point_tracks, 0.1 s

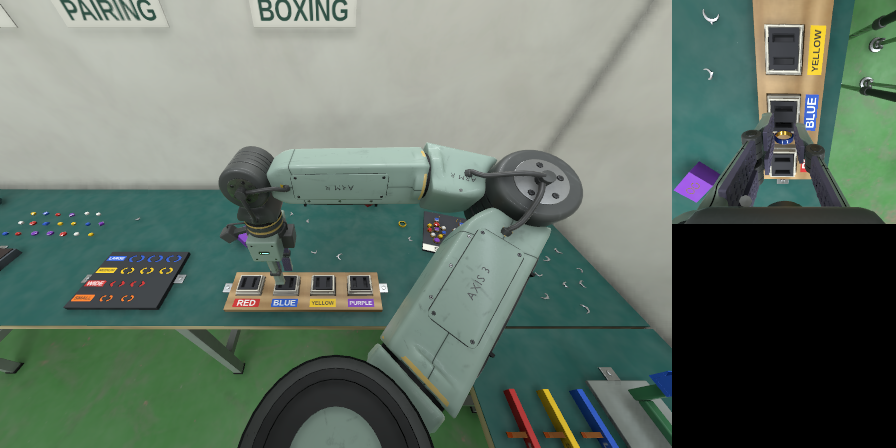R -124 106 501, 0 71 70, 1 70 -71, 23. Base. Head 0 45. Camera 506, 0 -71 -71
0: (268.2, 234.1, 0.416)
1: (281.2, 262.4, 0.516)
2: (278.0, 278.9, 0.485)
base: (0.000, 0.000, 0.000)
head: (-0.002, 0.785)

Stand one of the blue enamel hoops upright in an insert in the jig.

0: (268.5, 234.3, 0.417)
1: (281.4, 262.8, 0.516)
2: (278.3, 278.4, 0.487)
